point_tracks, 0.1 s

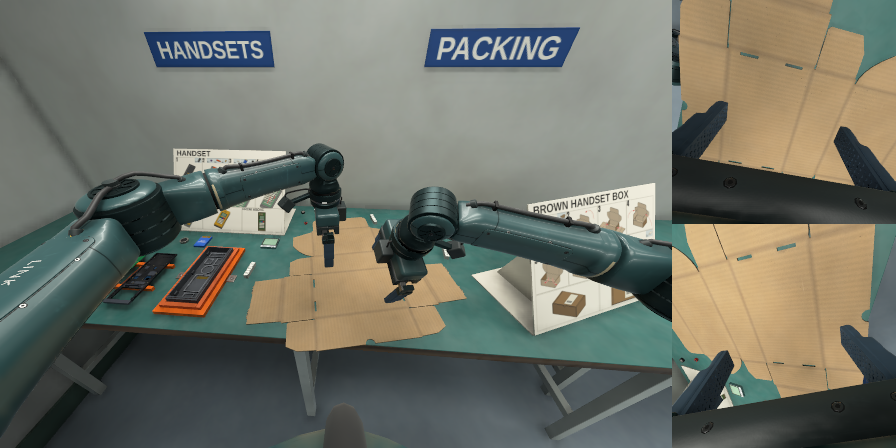R 104 101 487, -15 55 82, 12 83 -54, 110. L -24 52 553, 0 82 57, -13 -56 81, 110. Base. Camera 505, 0 -82 -57
0: (405.4, 243.2, 0.388)
1: (376.1, 243.2, 0.522)
2: (390.4, 300.1, 0.452)
10: (324.2, 201.4, 0.485)
11: (323.0, 228.6, 0.606)
12: (328.3, 262.7, 0.500)
base: (0.000, 0.000, 0.000)

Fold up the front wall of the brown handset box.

0: (405.8, 247.9, 0.378)
1: (379.7, 256.9, 0.509)
2: (397.0, 314.3, 0.421)
10: (324.1, 201.4, 0.484)
11: (322.9, 228.6, 0.606)
12: (328.2, 262.7, 0.500)
